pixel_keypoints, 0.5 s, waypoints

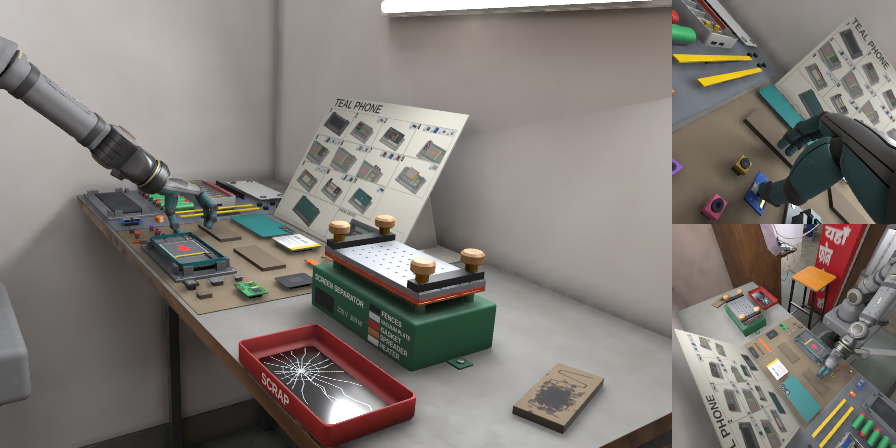R -277 5 1197, 13 92 37, 83 -31 46, 44, tips 12 12 104, 17 69 106, 3 69 106. Base. Camera 353, 4 -96 -26

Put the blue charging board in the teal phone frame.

R341402502335499499369485502t503496501i500500500m500501500 B500500500
